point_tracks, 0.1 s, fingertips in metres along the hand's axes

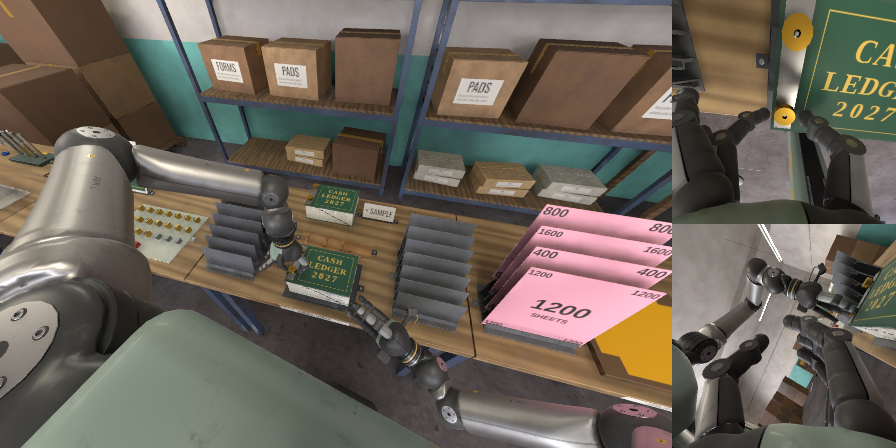R 57 211 560, -76 -65 3, -12 18 98, 32, tips 0 -27 146, 23 9 146, 0 23 147, -23 23 147. L -142 144 725, 0 67 75, 98 15 -13, 33, tips 0 26 145, 23 -94 136, 0 -24 147, -23 -94 136. Base. Camera 751, 0 -66 -75
0: (394.7, 339.3, 0.557)
1: (360.2, 309.6, 0.534)
2: (355.6, 305.7, 0.586)
3 thumb: (0.000, -0.027, 0.146)
4 index: (0.023, 0.009, 0.146)
5 middle: (0.000, 0.023, 0.147)
6 ring: (-0.023, 0.023, 0.147)
10: (284.9, 245.6, 0.635)
11: (298.8, 268.9, 0.721)
12: (283.3, 266.0, 0.728)
13 thumb: (0.000, 0.026, 0.145)
14 index: (0.023, -0.094, 0.136)
15 middle: (0.000, -0.024, 0.147)
16 ring: (-0.023, -0.094, 0.136)
base: (0.000, 0.000, 0.000)

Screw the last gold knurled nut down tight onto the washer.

0: (394.7, 339.3, 0.557)
1: (360.2, 309.6, 0.535)
2: (355.7, 305.7, 0.585)
4 index: (0.023, 0.008, 0.146)
5 middle: (0.000, 0.023, 0.146)
10: (285.1, 245.5, 0.635)
11: (299.3, 265.8, 0.729)
12: (283.0, 269.2, 0.720)
14 index: (0.023, -0.101, 0.130)
15 middle: (0.000, -0.025, 0.147)
16 ring: (-0.023, -0.099, 0.132)
